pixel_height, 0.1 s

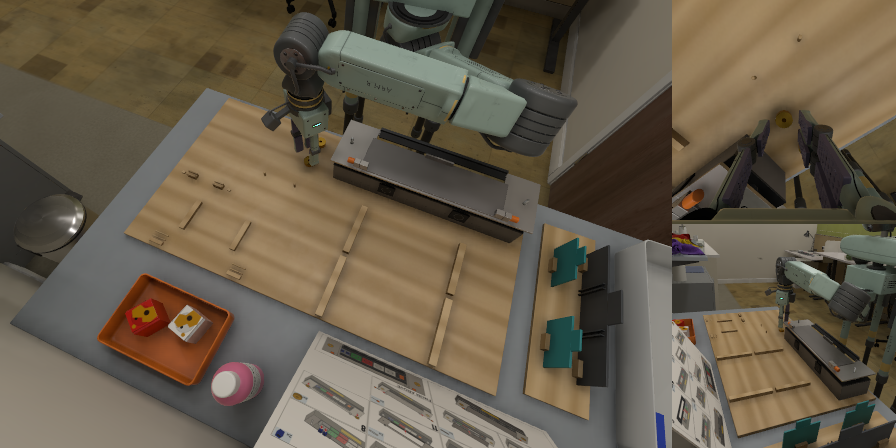R -40 565 444, 0 100 0, -49 0 87, 36. Base. Camera 624, 3 90 42, 100 -4 0

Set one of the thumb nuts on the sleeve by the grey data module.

R308150056 B500500500
